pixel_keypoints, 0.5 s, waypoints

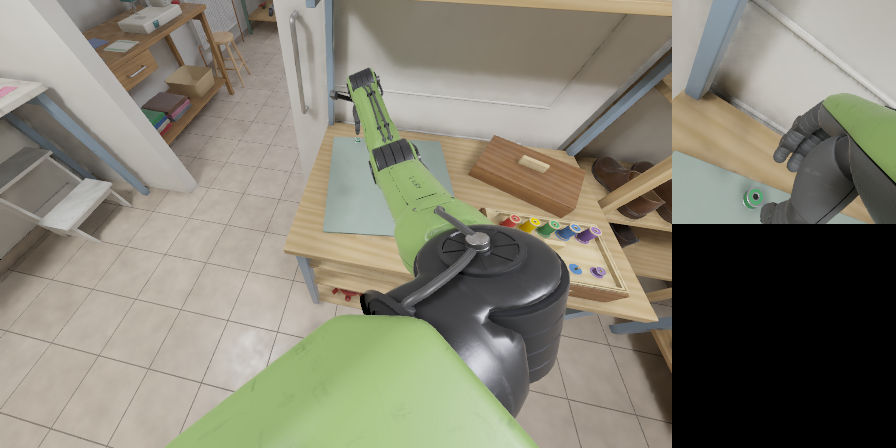R 86 -360 825, 1 53 85, 26 -82 51, 39, tips 15 20 124, 24 74 125, 6 74 125, -10 40 66. Base. Camera 1446, 0 -53 -85

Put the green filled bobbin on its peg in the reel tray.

R524324552520374550523363542t500500500r500500500 B500500500
